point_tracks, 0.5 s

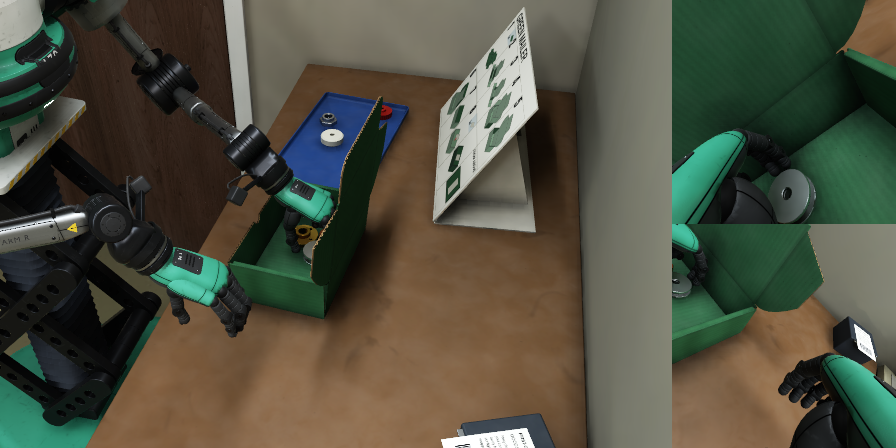R -181 131 1033, -1 77 64, 100 -1 2, 56, tips 15 12 125, 21 82 125, 4 82 125, -12 83 121, -27 85 110. L -34 45 1290, 11 79 61, -95 -10 29, 62, tips 15 -7 125, 24 -85 125, 6 -84 125, -10 -40 63, -21 -38 58. Base. Camera 1656, 0 -77 -64
0: (198.7, 252.4, 0.956)
1: (181.5, 315.0, 1.032)
2: (234.7, 314.4, 1.034)
3: (0.015, 0.012, 0.125)
4: (0.021, 0.082, 0.125)
5: (0.004, 0.082, 0.125)
6: (-0.012, 0.083, 0.121)
7: (-0.027, 0.085, 0.110)
10: (307.1, 193.3, 1.217)
11: (294.1, 245.5, 1.302)
12: (337.7, 250.4, 1.278)
13: (0.015, -0.007, 0.125)
14: (0.024, -0.085, 0.125)
15: (0.006, -0.084, 0.125)
16: (-0.010, -0.040, 0.063)
17: (-0.021, -0.038, 0.058)
base: (0.000, 0.000, 0.000)

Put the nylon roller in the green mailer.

0: (198.8, 252.3, 0.956)
1: (181.6, 314.9, 1.032)
2: (234.7, 314.3, 1.034)
3: (0.015, 0.012, 0.124)
4: (0.021, 0.083, 0.125)
6: (-0.012, 0.082, 0.121)
10: (300.9, 155.9, 1.180)
11: (288.6, 212.2, 1.265)
12: (332.4, 216.4, 1.241)
13: (0.015, -0.008, 0.125)
16: (-0.010, -0.040, 0.066)
17: (-0.021, -0.039, 0.060)
